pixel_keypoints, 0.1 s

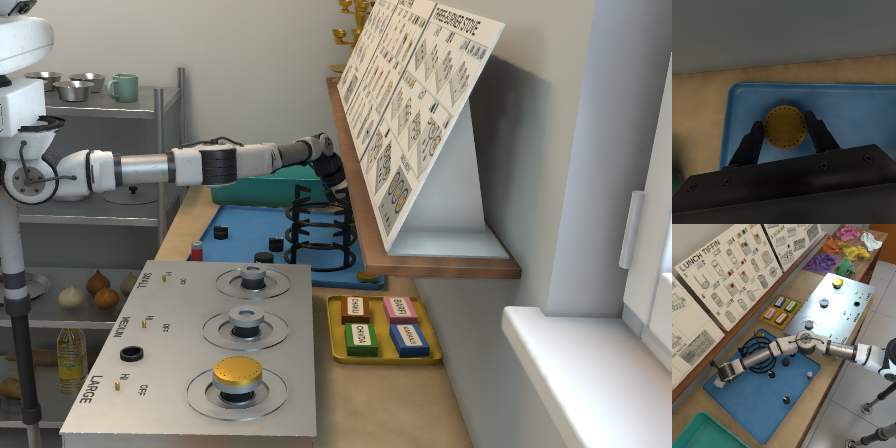R 59 -17 1960, 47 78 40, 21 34 -92, 57. Base. Camera 667, 5 -94 -33

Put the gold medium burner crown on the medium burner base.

R492412483511463481516475485 B500500500
